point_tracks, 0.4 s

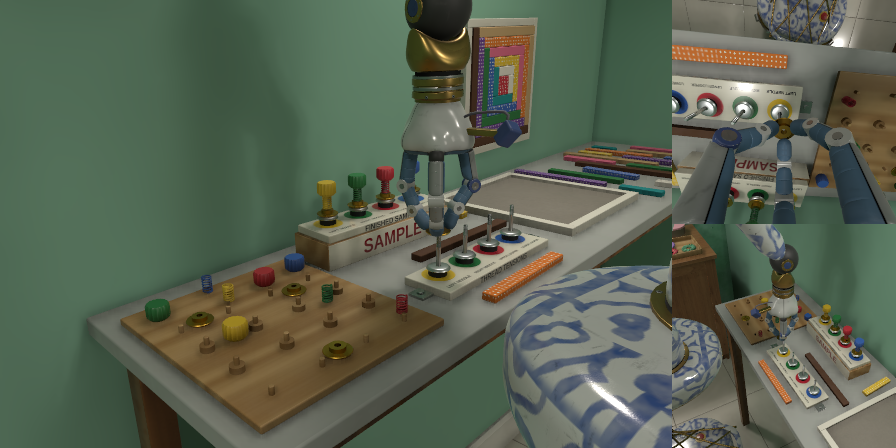R 127 -5 706, 5 95 31, -95 15 -29, 16, tips 0 -15 146, 15 8 147, -14 8 147. Base. Camera 314, -4 -95 -32
0: (436.5, 123.6, 0.668)
1: (448.8, 217.2, 0.711)
2: (423.1, 221.3, 0.700)
3: (0.000, -0.015, 0.146)
4: (0.015, 0.008, 0.147)
5: (-0.014, 0.008, 0.147)
base: (0.000, 0.000, 0.000)

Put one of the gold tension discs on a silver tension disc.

0: (438.5, 122.9, 0.674)
1: (445.6, 216.5, 0.714)
2: (430.0, 218.6, 0.710)
3: (0.000, -0.007, 0.142)
4: (0.003, 0.001, 0.141)
5: (-0.002, 0.002, 0.140)
